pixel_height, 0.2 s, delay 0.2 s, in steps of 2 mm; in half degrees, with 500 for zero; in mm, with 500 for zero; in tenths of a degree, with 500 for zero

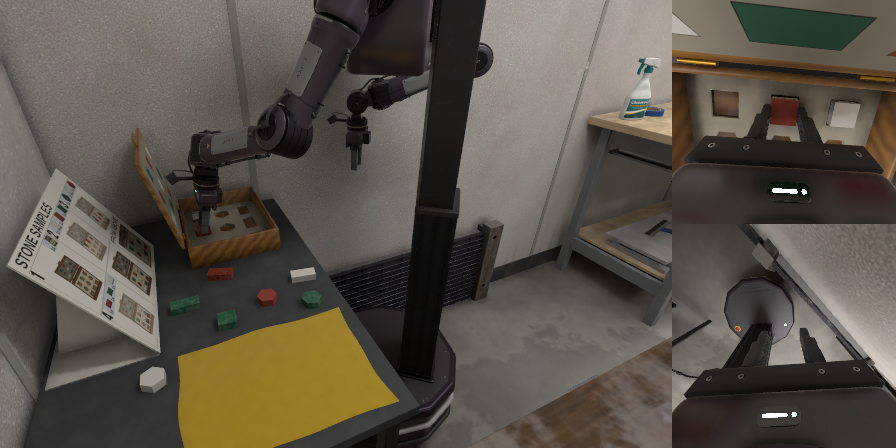R 64 476 1222, 0 100 0, 29 0 96, 44. L -390 551 943, -20 97 -10, -41 1 91, 37. Base. Camera 1393, -1 50 86, 100 1 0

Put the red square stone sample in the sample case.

R355163458 L203227417500500500494 B500500500
